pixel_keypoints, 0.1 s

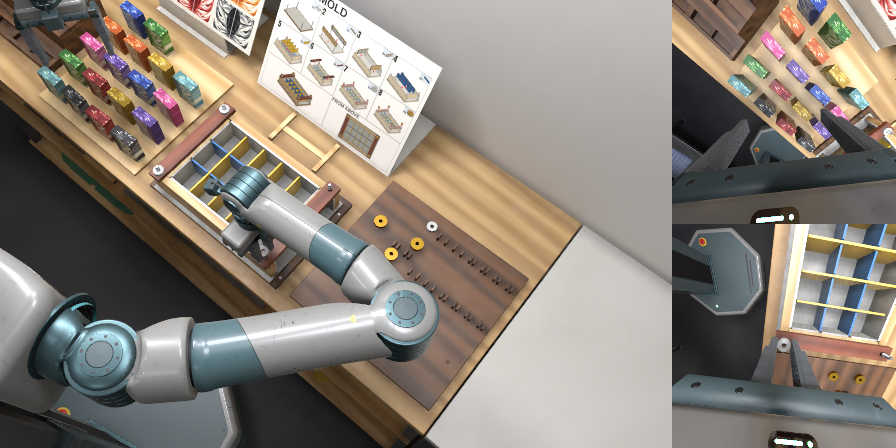R -150 53 1339, 0 41 91, 64 -70 32, 23. L -562 -371 1430, 0 41 91, 98 -19 9, 128. Camera 1379, 0 -41 -91

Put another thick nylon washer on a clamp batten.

R421504505423544508430534502 L221186500
